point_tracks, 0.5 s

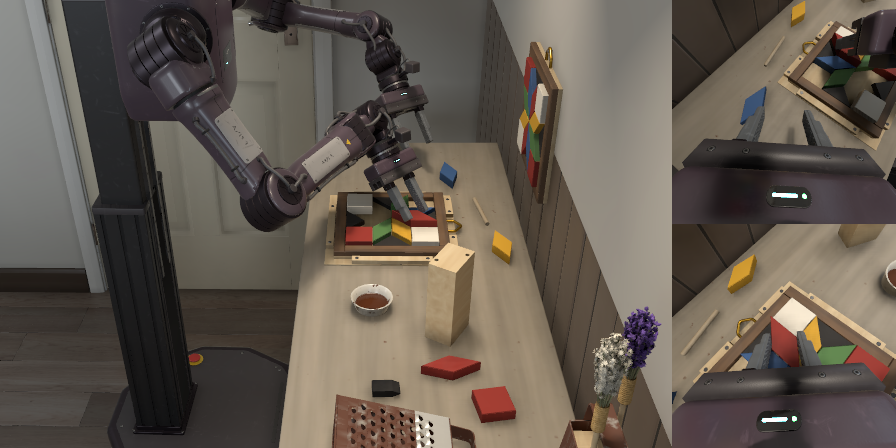R 160 -27 1675, 46 89 -1, -74 38 -56, 37. L 182 -189 1852, 36 93 -10, -86 29 -42, 55. Base. Camera 939, -2 -84 -54
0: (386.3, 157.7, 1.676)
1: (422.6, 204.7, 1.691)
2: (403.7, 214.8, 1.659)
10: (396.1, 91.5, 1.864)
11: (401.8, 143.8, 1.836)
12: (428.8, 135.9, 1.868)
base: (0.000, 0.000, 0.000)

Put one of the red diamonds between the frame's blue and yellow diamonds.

0: (386.5, 162.6, 1.681)
1: (421.1, 210.2, 1.693)
2: (405.5, 218.6, 1.667)
10: (396.1, 91.5, 1.864)
11: (401.8, 143.8, 1.836)
12: (428.8, 135.8, 1.868)
